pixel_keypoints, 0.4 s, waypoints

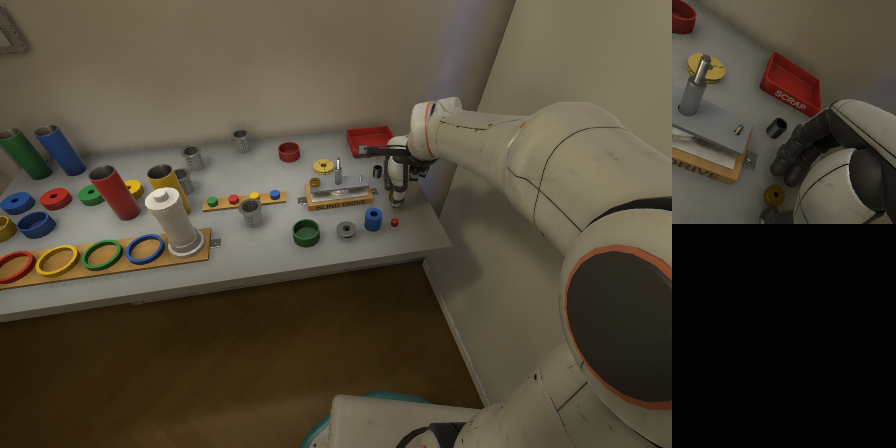R 143 -78 780, 0 66 75, 3 -75 66, 37, tips 21 37 177, 33 96 178, 9 95 178, -14 57 94, -30 56 84. Base. Camera 556, 0 -67 -74

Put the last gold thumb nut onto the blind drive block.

R565394506557463511556444500t500506500i500493500m500492500r500500499l500500500 B501500500
